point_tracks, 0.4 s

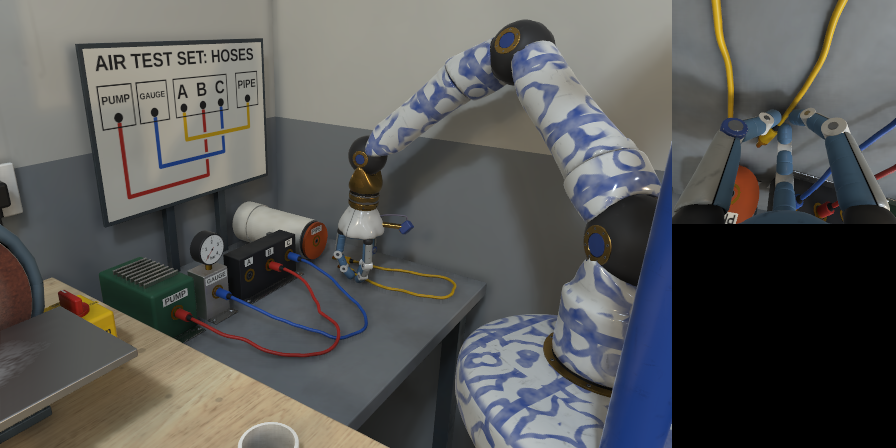R 43 101 1109, -7 92 39, -64 26 -72, 10, tips 0 -13 148, 12 8 147, -9 6 148. Base. Camera 506, 1 -93 -36
0: (360.9, 218.2, 1.062)
1: (360.2, 269.1, 1.120)
2: (351.5, 273.8, 1.098)
3: (0.000, -0.013, 0.148)
4: (0.012, 0.008, 0.147)
5: (-0.009, 0.006, 0.148)
base: (0.000, 0.000, 0.000)

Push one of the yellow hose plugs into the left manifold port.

0: (360.7, 219.6, 1.064)
1: (358.5, 271.2, 1.118)
2: (352.6, 274.3, 1.103)
3: (0.000, -0.012, 0.146)
4: (0.005, 0.003, 0.146)
5: (0.000, 0.001, 0.146)
